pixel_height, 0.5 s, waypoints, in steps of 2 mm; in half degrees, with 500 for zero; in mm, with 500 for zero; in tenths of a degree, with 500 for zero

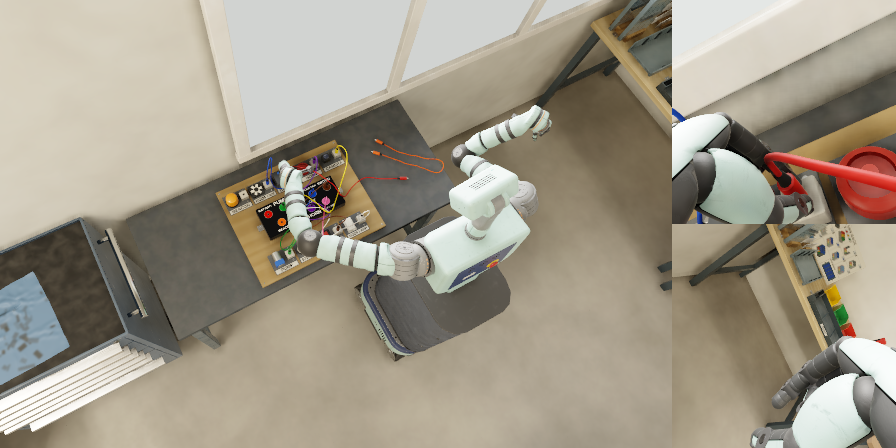R 898 1636 958, 15 97 -20, 79 0 61, 11, tips 13 23 104, 13 55 105, 5 37 62. L -46 1824 865, 27 95 17, 65 -5 -76, 1, tips 14 -30 104, 14 -48 106, 6 -38 52. Base. Camera 2694, 7 94 33, 100 -7 0

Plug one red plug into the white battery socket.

R537135529500500500500t500500500i499501500m500500500 L290172430497500499499t502477490i503525488 B500500500
